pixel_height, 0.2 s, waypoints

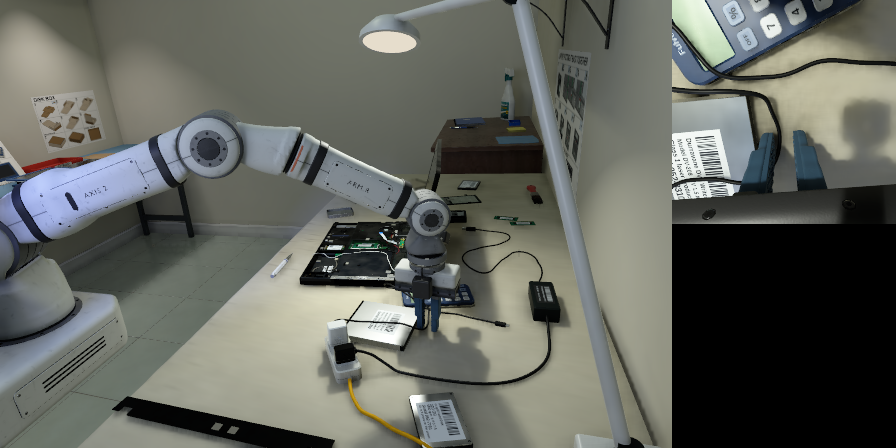R 133 490 729, 0 100 0, 90 0 -43, 16. Base. Camera 505, -3 35 94, 100 9 0

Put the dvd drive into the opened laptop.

R426306051500499500540 B500500500
